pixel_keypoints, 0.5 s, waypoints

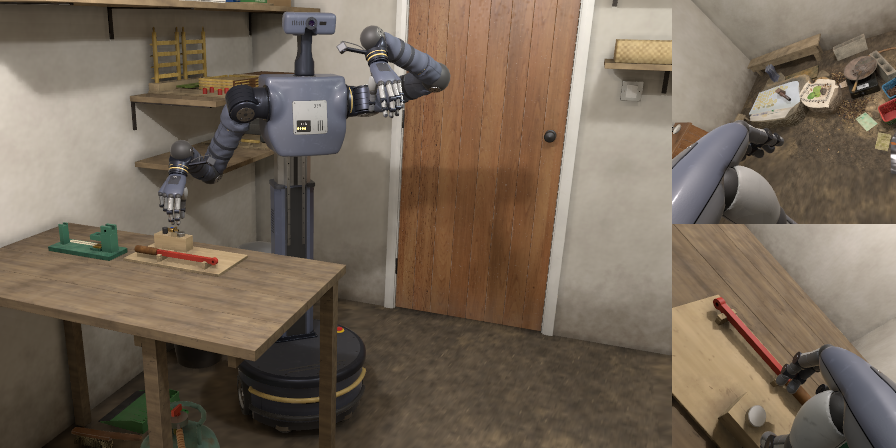R -499 -20 2071, -2 96 29, -10 28 -95, 51, tips 15 14 124, 24 80 125, 6 79 125, -10 41 66, -22 39 60. L 124 -325 1863, -2 95 30, -33 -29 90, 96, tips 15 12 123, 21 -106 124, 4 -106 125, -13 -107 122, -28 -104 102. Base. Camera 1522, 2 -95 -30

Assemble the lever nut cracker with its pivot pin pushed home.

R342439501348490499341498504t500503500i500498500m500498500l500500500 L544265500 B500500500
